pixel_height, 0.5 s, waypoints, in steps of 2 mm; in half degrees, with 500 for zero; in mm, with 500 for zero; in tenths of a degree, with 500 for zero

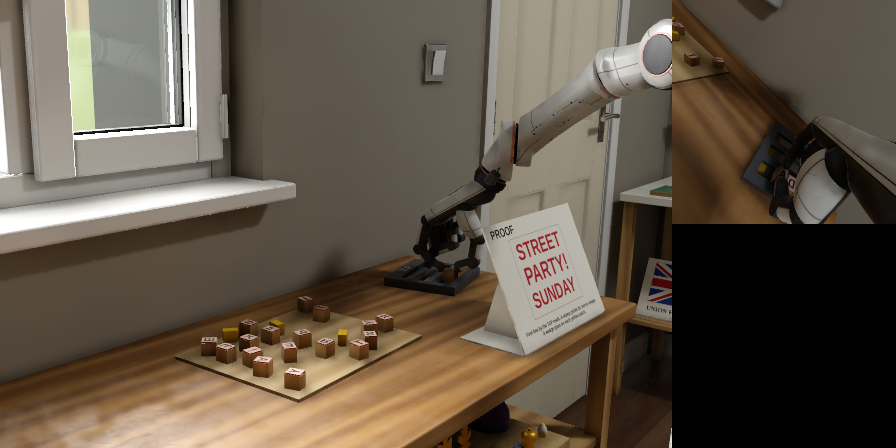R 237 438 1558, 6 100 -6, -89 8 45, 7, tips 24 46 155, 26 85 157, 9 64 89, -14 61 79, -31 60 72. Base. Camera 1218, 0 21 98, 100 -1 0

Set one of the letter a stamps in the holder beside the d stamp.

R451273388502500505493t501510496i502490495m500499500r500500500l501499502 B500500500
